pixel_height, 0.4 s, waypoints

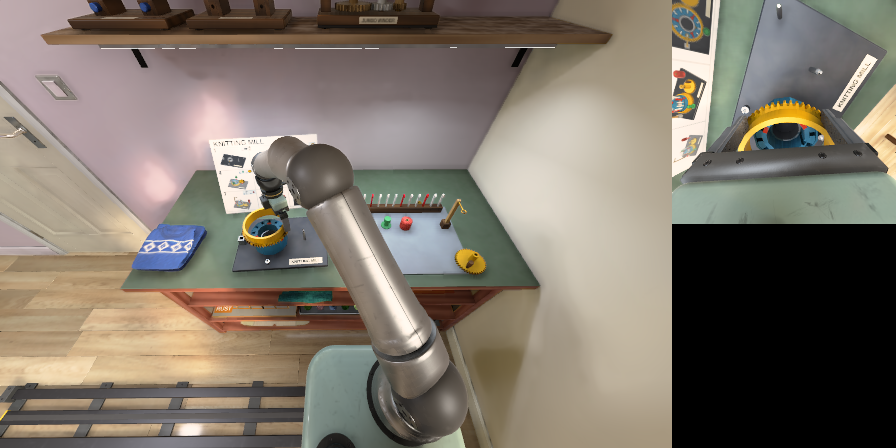R -199 605 537, 1 100 0, 52 -1 -85, 106. Base. Head 0 50. Camera 725, 0 77 64, 100 0 0

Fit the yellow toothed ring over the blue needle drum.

R281221096500500501486
